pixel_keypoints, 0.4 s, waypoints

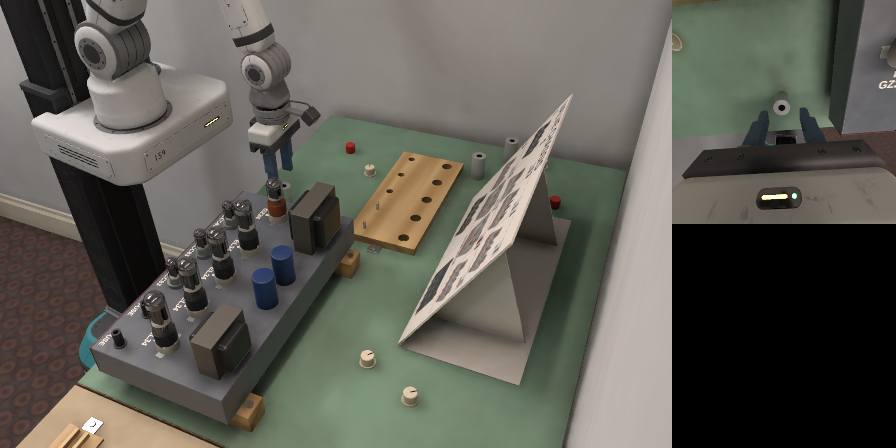R -109 -103 1268, 6 78 62, -44 58 -69, 44. Base. Camera 795, -6 -78 -62

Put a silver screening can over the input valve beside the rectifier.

R441375529455438527440464528
